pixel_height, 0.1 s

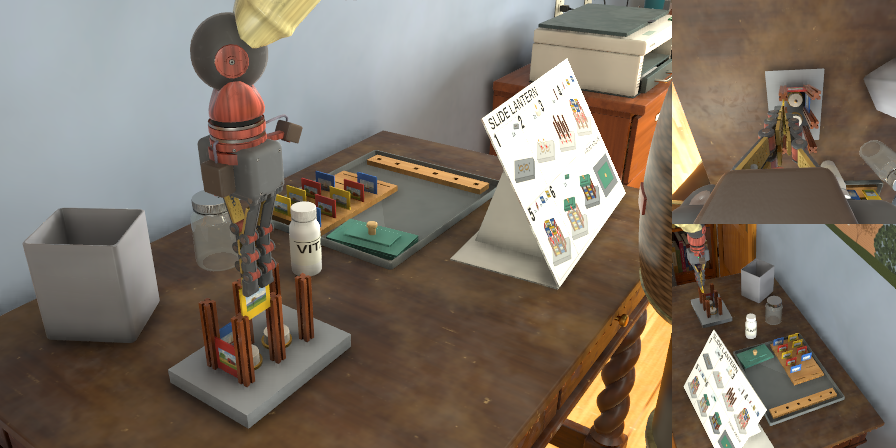R -118 455 765, 0 100 1, -78 0 62, 2. Base. Camera 629, -1 45 89, 100 3 0

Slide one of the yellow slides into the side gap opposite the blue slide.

R252276170500500500498 B500500500
